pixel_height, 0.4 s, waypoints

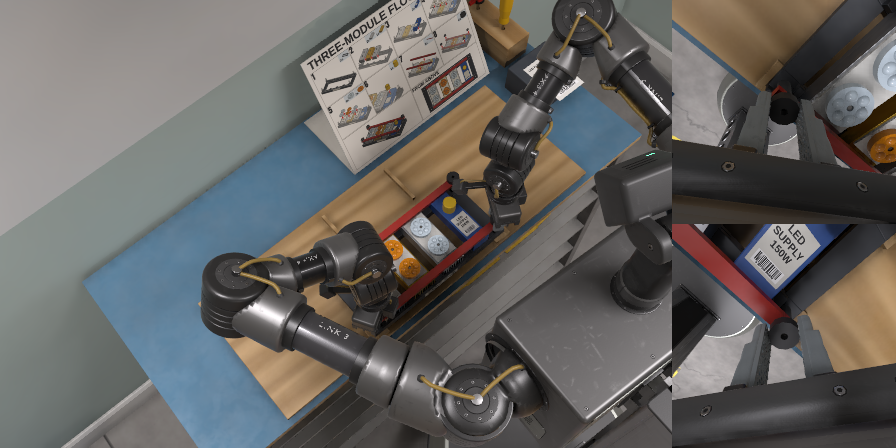R 212 1419 684, -1 100 0, -15 0 99, 27. L -43 1419 476, 0 100 0, 36 0 93, 25. Base. Camera 1499, -8 90 43, 100 9 0

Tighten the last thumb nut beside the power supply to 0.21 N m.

R496218081500602500473 L374317080500602500475 B500500500
